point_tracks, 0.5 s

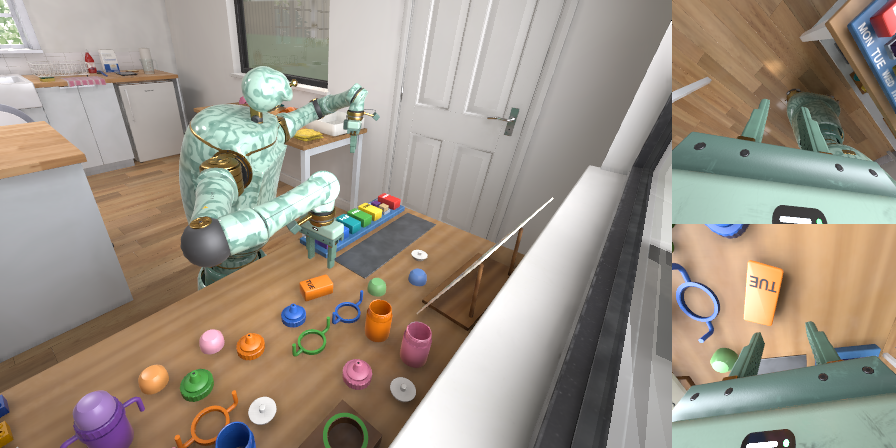R -41 93 881, -3 85 52, -80 -33 49, 57. L 73 -322 1376, -4 86 51, -17 50 -85, 39. Base. Camera 1411, 4 -86 -51
0: (320.4, 219.3, 0.819)
1: (331.2, 263.0, 0.862)
2: (309.0, 252.1, 0.900)
10: (354.1, 118.0, 1.315)
11: (351.3, 149.1, 1.351)
12: (353.0, 144.9, 1.401)
base: (0.000, 0.000, 0.000)

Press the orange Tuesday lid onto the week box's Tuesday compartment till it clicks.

0: (315.0, 237.4, 0.785)
1: (321.1, 284.9, 0.818)
2: (309.2, 267.2, 0.877)
10: (354.2, 118.0, 1.315)
11: (351.4, 149.2, 1.351)
12: (353.1, 145.0, 1.401)
